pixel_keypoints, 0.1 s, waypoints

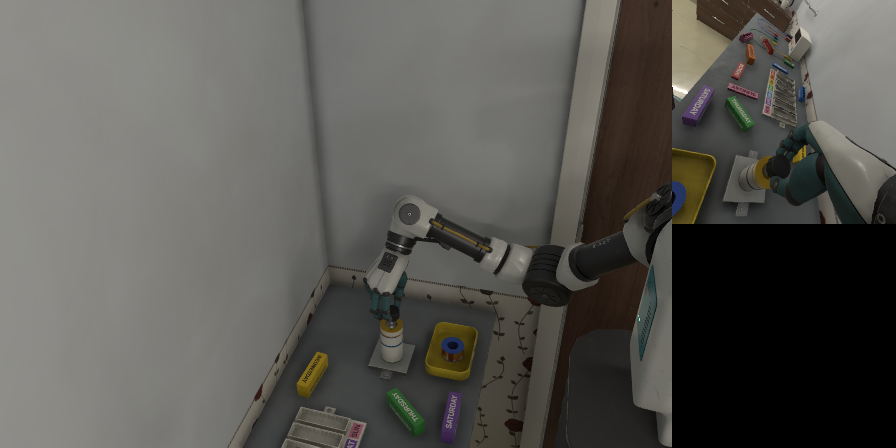R 121 190 1429, 7 82 57, -62 49 -62, 27, tips 15 24 124, 24 67 125, 6 66 125, -11 43 56, -22 42 51. Base. Camera 1932, -7 -82 -57

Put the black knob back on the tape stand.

R552570506557626502549639509t502530489i498484495m500486495r500500500l501499501 B500500500
